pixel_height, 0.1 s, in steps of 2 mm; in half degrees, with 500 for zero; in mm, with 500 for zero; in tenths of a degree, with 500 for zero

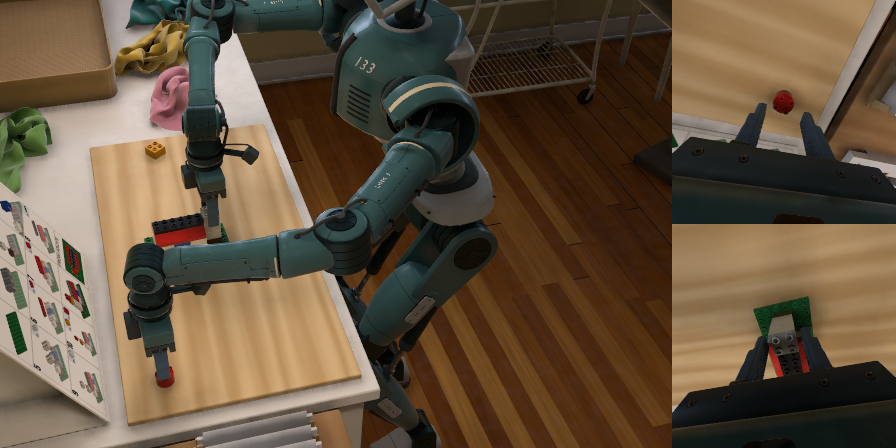R -213 1141 1343, 0 100 1, 33 1 -94, 44. L -261 1168 992, 1 100 -1, 31 -1 -95, 47. Base. Camera 2035, 2 66 75, 100 -3 0

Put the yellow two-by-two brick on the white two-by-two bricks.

R209210448500500500500 L159359434 B500500500
